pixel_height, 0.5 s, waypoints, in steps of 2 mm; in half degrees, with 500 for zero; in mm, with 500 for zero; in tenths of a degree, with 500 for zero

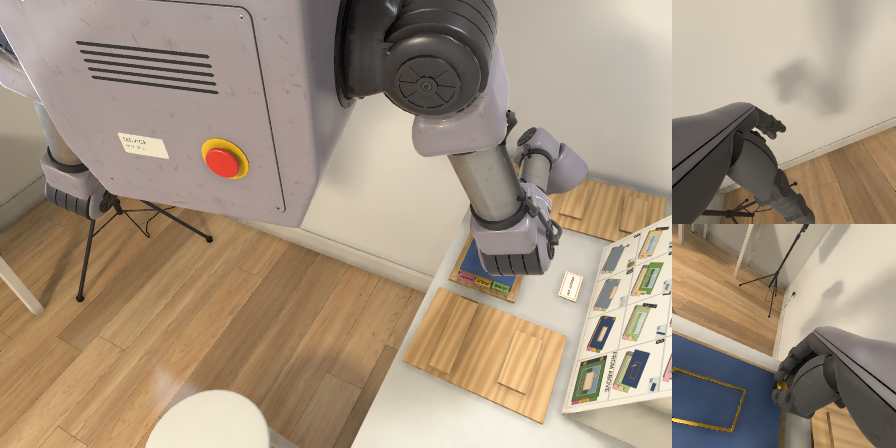R 306 837 784, 1 100 -1, -74 1 67, 8, tips 15 35 124, 21 58 125, 5 58 125, -12 43 56, -28 40 51. L -374 726 1042, 0 100 0, -29 0 -96, 96, tips 15 12 123, 26 -105 124, 5 -106 125, -16 -106 122, -40 -102 103. Base. Camera 1619, -4 73 69, 100 5 0

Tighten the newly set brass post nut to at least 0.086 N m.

R489220391501618500492t502513495i499494498m500493497r500499501l500500500 L200124446t500500500i500500500m500500500 B500500500
